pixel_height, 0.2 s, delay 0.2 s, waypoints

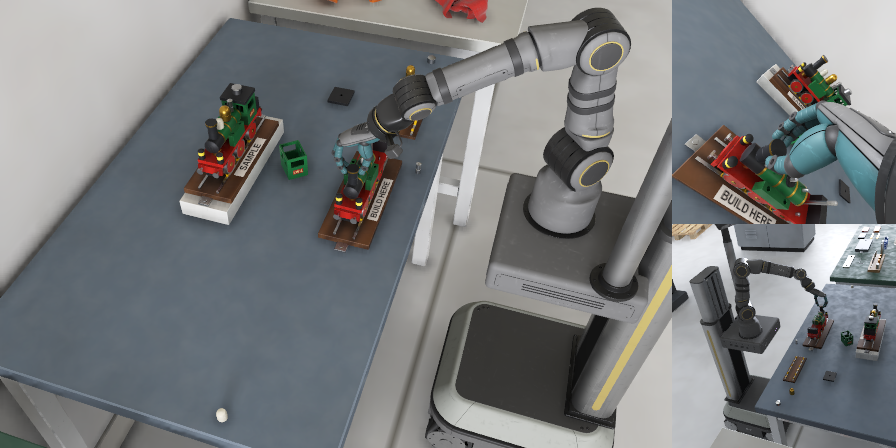R 26 907 979, 0 100 0, -93 0 36, 21, tips 12 23 105, 21 56 106, 5 57 105. Base. Camera 1061, -1 74 68, 100 1 0

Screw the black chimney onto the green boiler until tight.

R352166155500466501508t500496500i500504500m500505500 B500500500
